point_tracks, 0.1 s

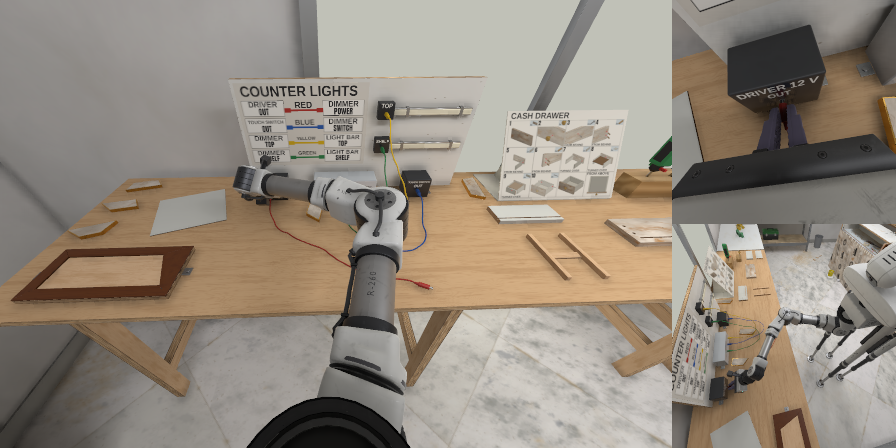R -226 -97 831, -3 5 100, 100 -2 3, 11. Base. Head -4 41. Camera 511, 0 -76 -66
0: (259.4, 188.0, 0.712)
1: (264.7, 194.8, 0.831)
2: (273.6, 194.7, 0.832)
base: (0.000, 0.000, 0.000)
head: (-0.070, 0.715)

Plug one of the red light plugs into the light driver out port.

0: (259.6, 187.0, 0.717)
1: (266.4, 193.6, 0.836)
2: (272.2, 193.6, 0.837)
